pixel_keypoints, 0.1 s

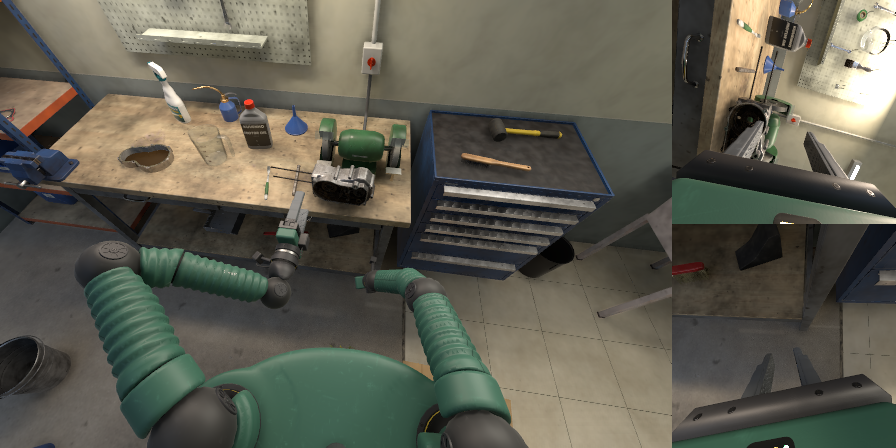R 125 252 1201, -5 22 97, 99 -11 8, 34. L -97 -54 783, 17 -82 54, -5 -56 -83, 70. Base. Head 4 56. Camera 1560, 0 -56 -83

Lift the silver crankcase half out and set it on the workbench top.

done
